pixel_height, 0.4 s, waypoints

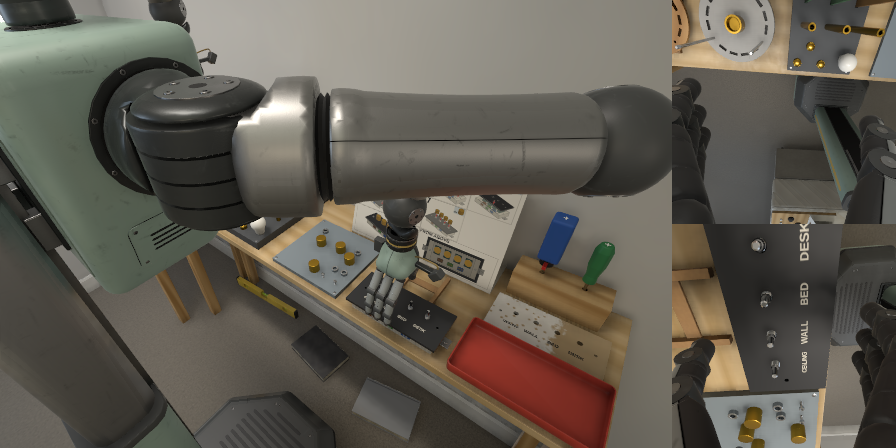R 97 588 504, -2 100 1, -64 0 -77, 122, tips 0 -70 145, 23 69 147, 0 69 147, -23 69 147. L -386 304 913, 0 100 0, 77 0 -64, 126, tips 0 76 145, 23 -74 147, 0 -74 147, -23 -74 147. Base. Camera 654, -4 61 79, 100 6 0

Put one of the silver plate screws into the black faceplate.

R369281076500500500499t500499500i500499500m500500500r500500500 L198111349500500500500 B500500500
